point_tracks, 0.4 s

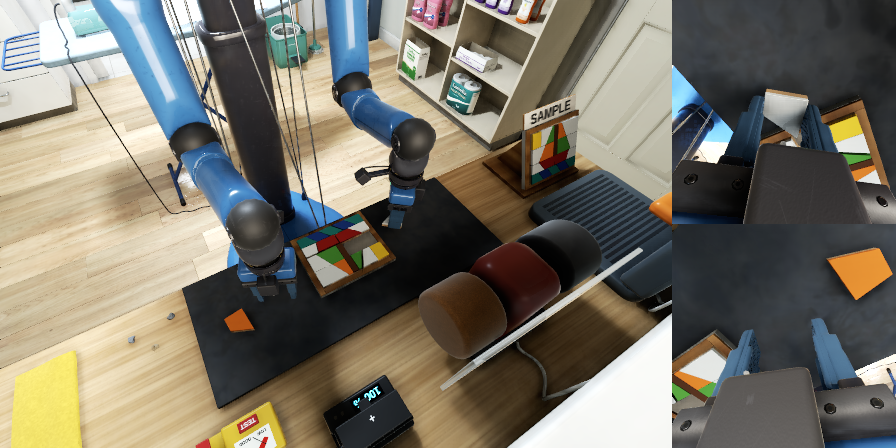R -118 134 653, 1 60 80, -100 8 -5, 53. L 140 -20 770, 0 60 80, -17 79 -59, 39. Base. Camera 1449, 0 -60 -80
0: (265.2, 259.7, 0.557)
1: (294.3, 288.7, 0.655)
2: (257.6, 291.9, 0.652)
10: (402.8, 178.6, 0.673)
11: (393.5, 224.5, 0.753)
12: (395.1, 205.0, 0.787)
base: (0.000, 0.000, 0.000)

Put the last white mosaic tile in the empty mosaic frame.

0: (219.5, 284.4, 0.542)
1: (253.7, 302.4, 0.650)
2: (218.9, 322.5, 0.626)
10: (375.4, 193.2, 0.657)
11: (375.8, 236.9, 0.738)
12: (364.5, 220.0, 0.767)
